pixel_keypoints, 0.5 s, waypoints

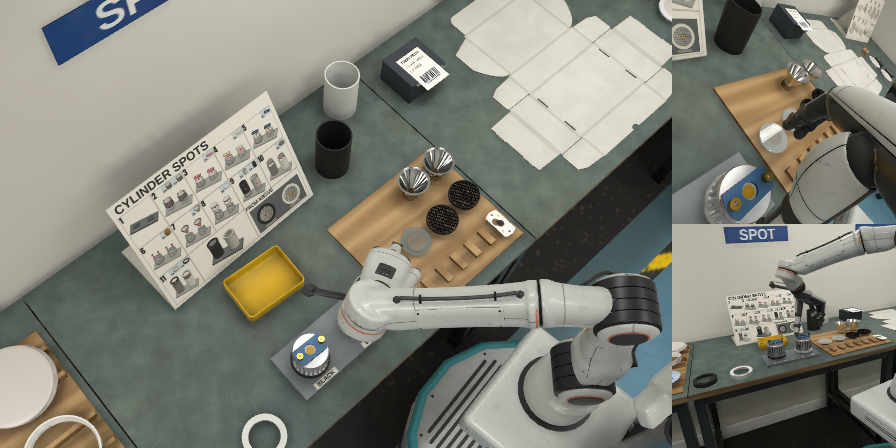R 75 143 1544, -4 45 89, 38 -82 43, 136, tips 22 -15 175, 33 149 177, 9 147 178, -14 57 94, -30 56 85. Base. Camera 1566, 4 -45 -89

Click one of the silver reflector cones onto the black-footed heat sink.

R543555503528631506547548500t499517501i501485502m500488500r500500500l500500500
